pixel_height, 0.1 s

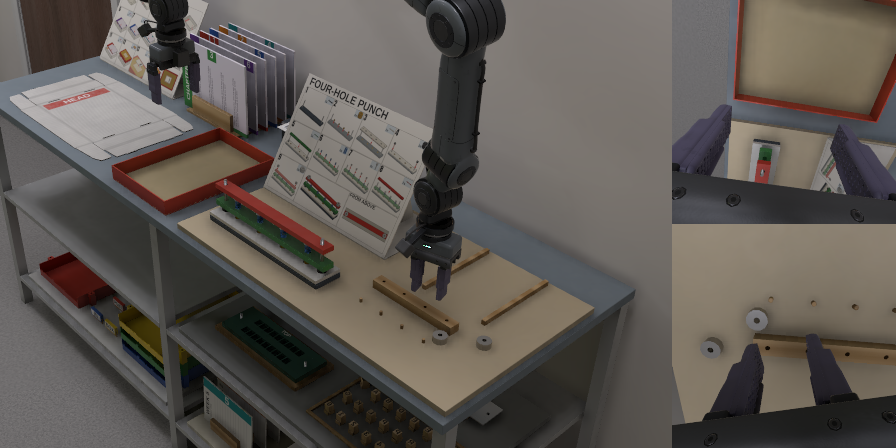R 198 1020 1416, 0 100 0, -85 0 52, 42. L -357 880 1984, 0 100 0, 74 0 67, 94. Base. Camera 1145, 1 53 85, 100 -2 0

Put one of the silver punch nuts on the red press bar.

R440303103500516500500 L175091266 B500500500
